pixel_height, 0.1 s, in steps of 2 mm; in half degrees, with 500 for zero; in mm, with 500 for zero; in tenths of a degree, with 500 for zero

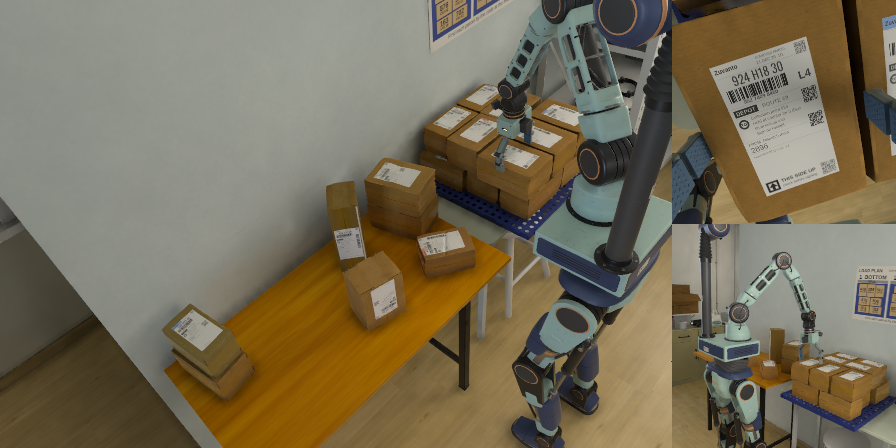R 404 1102 1378, 10 99 10, 73 -14 67, 138. Base. Camera 2027, -11 68 72, 99 16 0

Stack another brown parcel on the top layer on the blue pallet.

R513151471500500500500 B500500500
